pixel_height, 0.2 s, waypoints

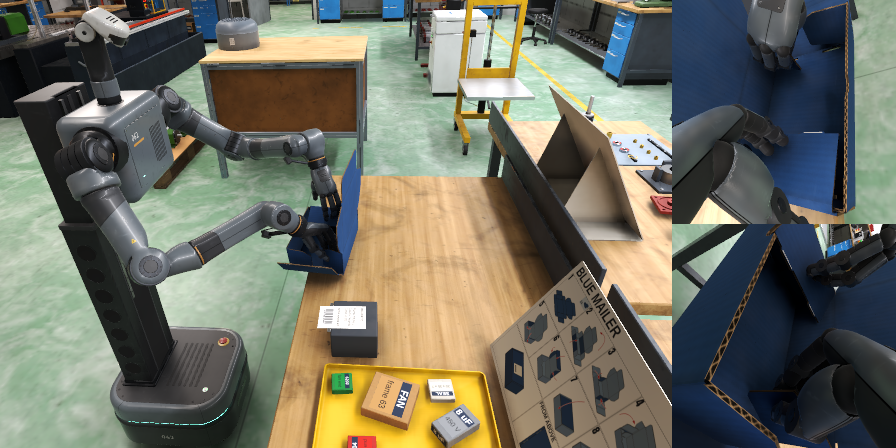R -55 799 1093, 44 86 -27, 50 1 87, 0, tips 15 40 122, 24 54 124, 6 52 124, -13 51 120. L -73 748 1306, -3 97 25, -46 -24 86, 89, tips 17 6 124, 28 -99 125, 6 -101 124, -17 -99 121. Base. Camera 843, -2 53 85, 100 4 0

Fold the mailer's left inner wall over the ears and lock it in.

R326261024500501503501t506532483i499482491m500490495r500498499 L322208079499535499499t500500500i500500500m500501500r500500500 B500500500
